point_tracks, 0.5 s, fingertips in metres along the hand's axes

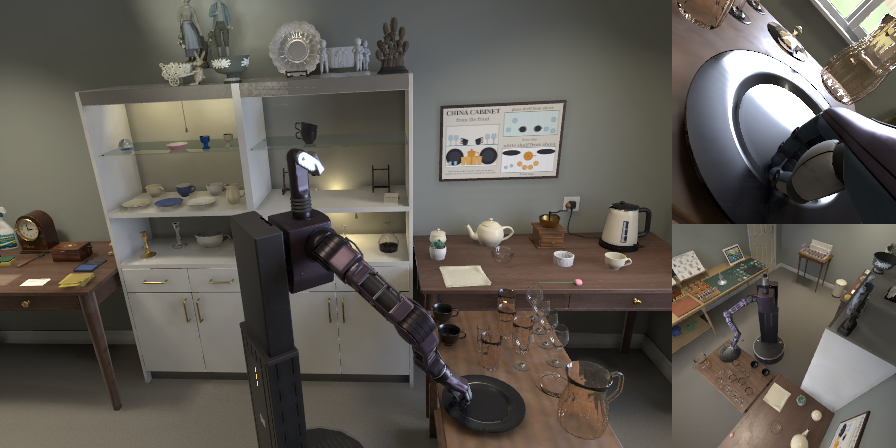R 399 574 1517, 11 93 34, 99 -7 -14, 2, tips 14 37 102, 18 52 105, 3 52 105, -11 52 102, -23 54 92. Base. Camera 1790, -6 -94 -35
0: (456.4, 368.6, 1.476)
1: (453.8, 399.0, 1.519)
2: (460.8, 398.9, 1.516)
3 thumb: (0.014, 0.037, 0.102)
4 index: (0.018, 0.052, 0.105)
5 middle: (0.003, 0.052, 0.105)
6 ring: (-0.011, 0.052, 0.102)
7 little: (-0.023, 0.054, 0.092)
base: (0.000, 0.000, 0.000)

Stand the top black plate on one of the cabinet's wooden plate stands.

0: (443.5, 369.2, 1.481)
1: (437.2, 399.5, 1.526)
2: (451.8, 399.3, 1.520)
3 thumb: (0.012, 0.012, 0.107)
4 index: (0.018, 0.051, 0.105)
5 middle: (0.004, 0.051, 0.105)
7 little: (-0.023, 0.055, 0.092)
